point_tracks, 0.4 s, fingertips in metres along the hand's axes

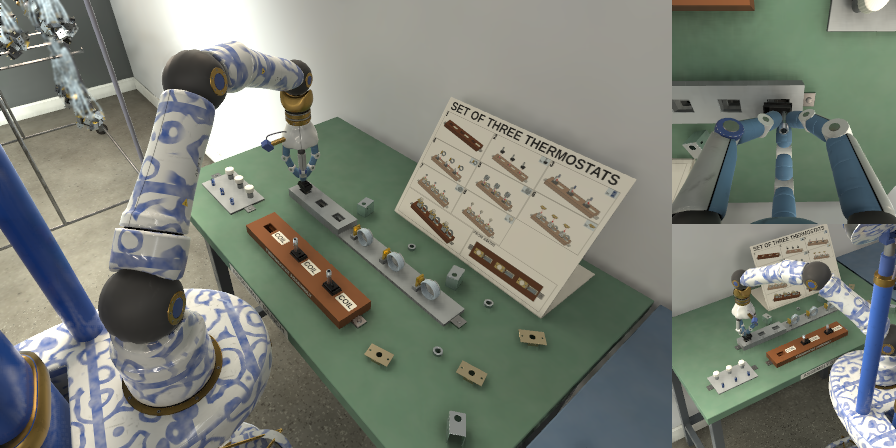R -85 -129 1134, 1 76 65, -13 -65 75, 6, tips 0 -11 146, 10 6 146, -9 5 146. Base. Camera 1559, -2 -76 -65
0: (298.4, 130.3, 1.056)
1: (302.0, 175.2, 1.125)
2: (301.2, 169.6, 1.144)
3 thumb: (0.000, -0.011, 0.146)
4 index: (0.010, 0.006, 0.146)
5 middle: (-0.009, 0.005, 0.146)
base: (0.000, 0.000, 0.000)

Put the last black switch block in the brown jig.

0: (282.7, 134.6, 1.000)
1: (287.5, 180.9, 1.071)
2: (287.0, 176.2, 1.086)
3 thumb: (0.000, -0.007, 0.144)
4 index: (0.003, 0.002, 0.143)
5 middle: (-0.002, 0.001, 0.142)
